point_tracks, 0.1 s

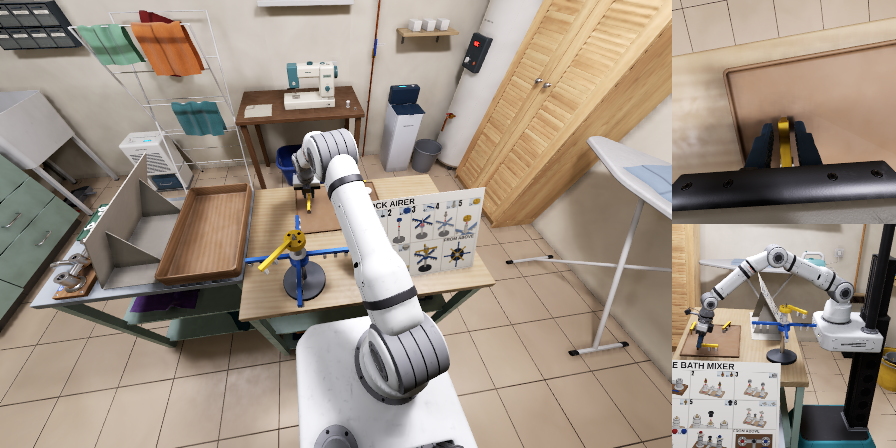R -124 -133 1028, -1 45 89, 100 -5 4, 25. Base. Head -9 51. Camera 756, 0 -63 -78
0: (305.1, 177.6, 0.921)
1: (303.0, 194.4, 1.027)
2: (312.8, 193.9, 1.029)
base: (0.000, 0.000, 0.000)
head: (-0.157, 0.891)

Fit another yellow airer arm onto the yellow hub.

0: (305.1, 177.6, 0.921)
1: (305.7, 194.2, 1.028)
2: (310.1, 194.0, 1.029)
head: (-0.155, 0.891)
